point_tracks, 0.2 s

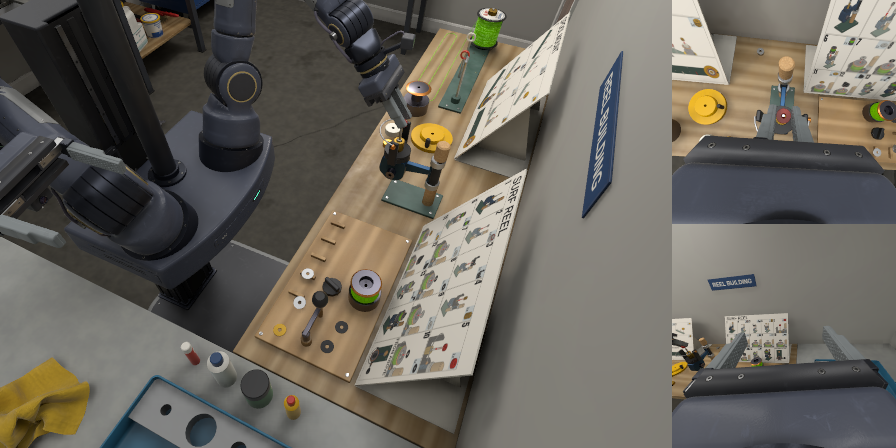R -305 -31 509, 95 28 -11, -29 76 -57, 110. L 145 -230 912, 53 70 48, -42 71 -56, 21. Base. Camera 802, 2 -61 -79
0: (-1.9, 171.3, 0.522)
1: (115.5, 161.3, 0.546)
2: (47.1, 240.0, 0.471)
10: (375.2, 68.9, 0.854)
11: (398.7, 122.6, 0.900)
12: (405.0, 111.9, 0.923)
base: (0.000, 0.000, 0.000)

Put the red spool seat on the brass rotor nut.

0: (-2.0, 171.3, 0.522)
1: (115.4, 161.3, 0.546)
2: (46.9, 240.0, 0.471)
10: (374.1, 78.5, 0.871)
11: (397.6, 130.1, 0.919)
12: (403.1, 120.6, 0.939)
